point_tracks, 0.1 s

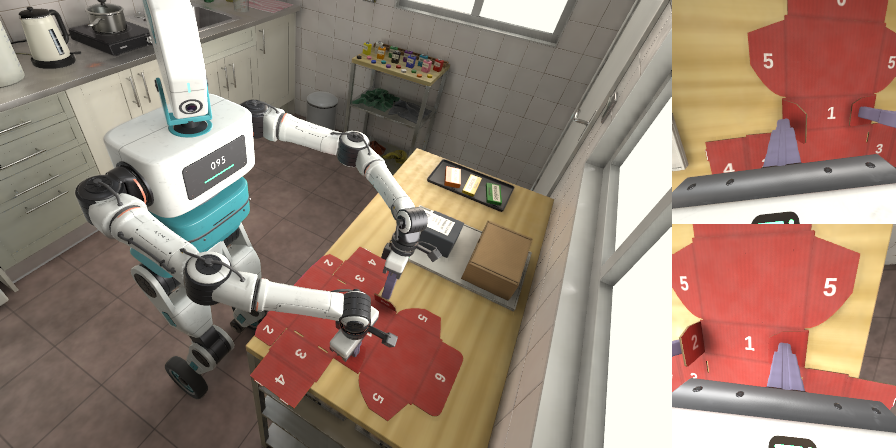R 46 328 987, 2 59 80, -62 64 -46, 0. L 146 200 1094, -17 81 56, -41 47 -79, 0. Base. Camera 932, 8 -72 -69
0: (353.5, 332.9, 0.891)
1: (355.0, 346.6, 0.992)
2: (350.4, 352.7, 0.982)
10: (396.7, 261.2, 1.026)
11: (384.9, 294.7, 1.086)
12: (387.0, 290.4, 1.102)
base: (0.000, 0.000, 0.000)

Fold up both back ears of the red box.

0: (351.0, 334.2, 0.871)
1: (352.1, 349.1, 0.971)
2: (347.4, 355.3, 0.961)
10: (399.7, 248.6, 1.053)
11: (388.0, 281.1, 1.117)
12: (390.3, 277.0, 1.132)
